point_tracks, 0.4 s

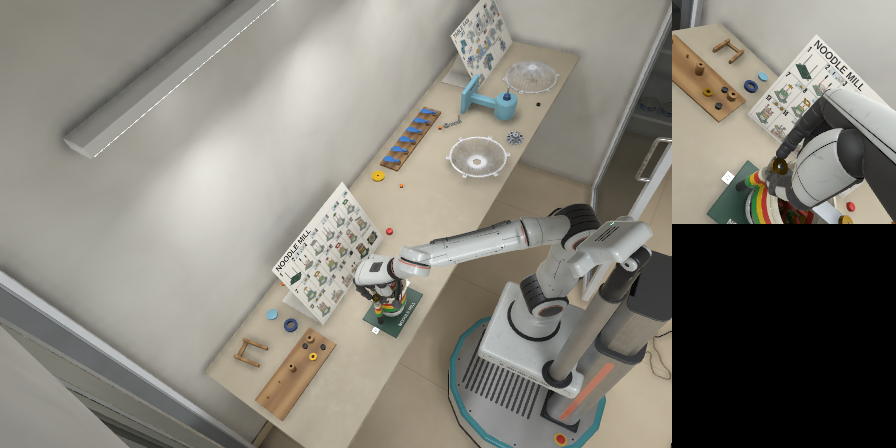R 122 231 1473, 16 59 79, -90 -25 37, 12, tips 22 41 176, 22 86 178, 9 62 105, -14 57 94, -30 55 85. Base. Camera 1527, -16 -58 -80
0: (369.9, 277.4, 1.378)
1: (378.5, 297.7, 1.467)
2: (369.2, 294.7, 1.479)
3: (0.022, 0.041, 0.176)
4: (0.022, 0.086, 0.178)
5: (0.009, 0.062, 0.105)
6: (-0.014, 0.057, 0.094)
7: (-0.030, 0.055, 0.085)
base: (0.000, 0.000, 0.000)

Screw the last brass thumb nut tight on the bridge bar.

0: (370.0, 277.5, 1.378)
1: (376.9, 297.2, 1.469)
2: (371.0, 295.3, 1.477)
3: (0.023, 0.059, 0.172)
4: (0.025, 0.069, 0.173)
5: (0.009, 0.062, 0.098)
6: (-0.014, 0.057, 0.087)
7: (-0.029, 0.057, 0.078)
